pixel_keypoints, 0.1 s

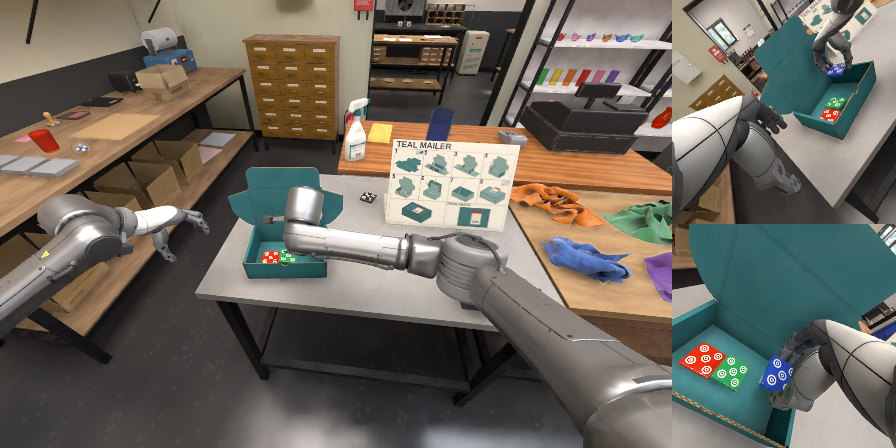R -88 33 780, -1 72 70, -2 -70 72, 50, tips 13 14 134, 25 81 135, 6 81 135, -11 81 131. L -378 50 672, 9 62 78, -48 71 -52, 83, tips 10 -1 134, 25 -100 136, 7 -100 136, -11 -101 132. Base. Head 3 42. Camera 663, 0 -74 -68

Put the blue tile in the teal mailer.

R467481527469535533470515518t502528495i499486497m500491498r500496499 L325482499336552496369504502t500500500i500500500m500500500r500501500 B500500500
